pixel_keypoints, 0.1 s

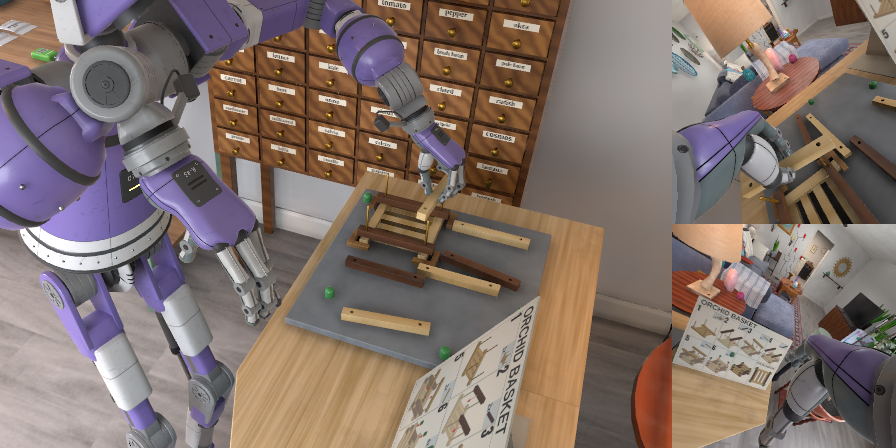R -114 54 715, -2 78 63, 81 39 -45, 96, tips 15 -12 123, 21 106 124, 4 106 125, -13 107 122. L 197 -62 1334, -3 78 63, -89 -30 33, 13, tips 15 -32 124, 24 -60 126, 7 -61 126, -10 -42 56. Base. Camera 927, 3 -78 -63

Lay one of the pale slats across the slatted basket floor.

R381436500 L611370504598446501608450505t501484495i498509497m499508497r500501500 B500500500
